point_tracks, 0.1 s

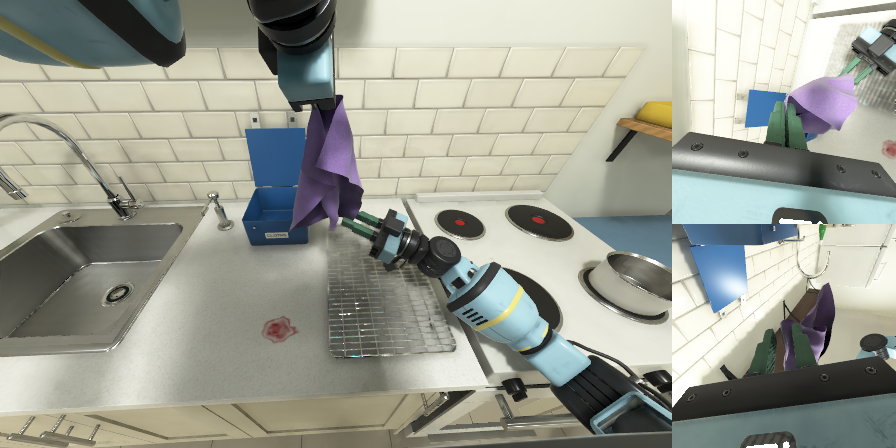R 32 -14 514, -90 -41 15, -42 71 -57, 22. L -14 -179 316, 14 0 99, 3 100 0, 2. Base. Head -3 40. Camera 1404, 0 -76 -64
0: (398.0, 239.0, 0.496)
1: (352.2, 210.6, 0.526)
2: (345.2, 223.4, 0.502)
10: (300.2, 20.3, 0.197)
11: (325.1, 104.2, 0.316)
12: (324.6, 88.9, 0.316)
base: (0.000, 0.000, 0.000)
head: (-0.048, 0.700)

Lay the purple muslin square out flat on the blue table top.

0: (398.0, 239.1, 0.496)
1: (352.0, 211.1, 0.525)
2: (345.5, 223.0, 0.503)
10: (300.1, 20.3, 0.197)
11: (325.0, 103.6, 0.316)
12: (324.6, 89.4, 0.316)
